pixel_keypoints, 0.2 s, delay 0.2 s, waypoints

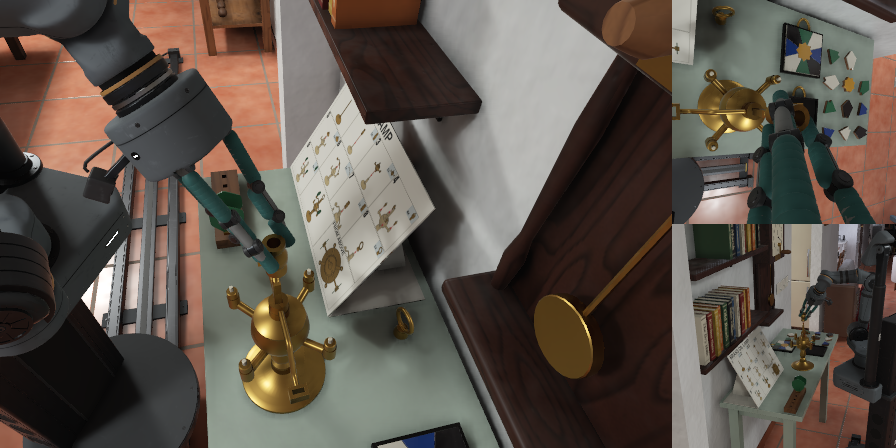R -76 28 501, 47 72 50, 79 -10 -60, 30. Base. Camera 726, 5 -66 -75

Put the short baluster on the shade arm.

R370427525421549516445546529 B500501500
